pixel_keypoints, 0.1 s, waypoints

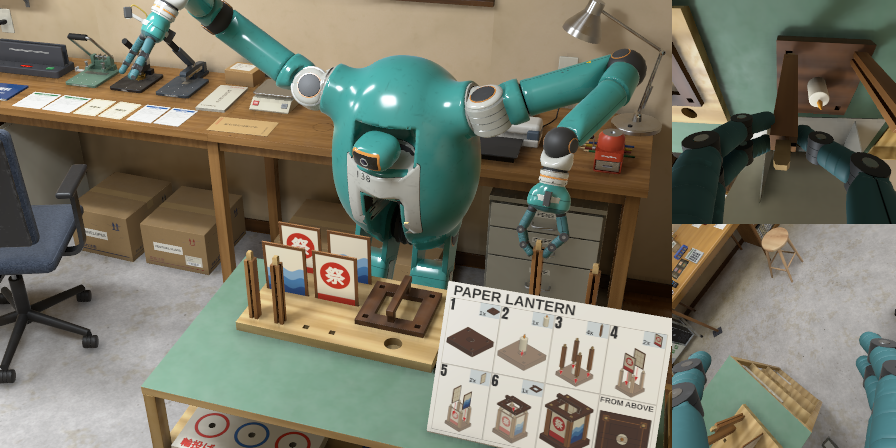R -478 -355 1992, -49 87 3, -33 -21 92, 126, tips 0 -75 146, 12 74 147, -12 74 147. L 441 57 1852, -16 97 16, 92 21 -34, 15, tips 0 17 144, 12 -16 146, -12 -16 146. Base. Camera 1221, -3 -86 -51

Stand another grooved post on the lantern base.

R321205500299275500293270500 L712459500705541501695538499t500475487i500522490m500520491 B500500500
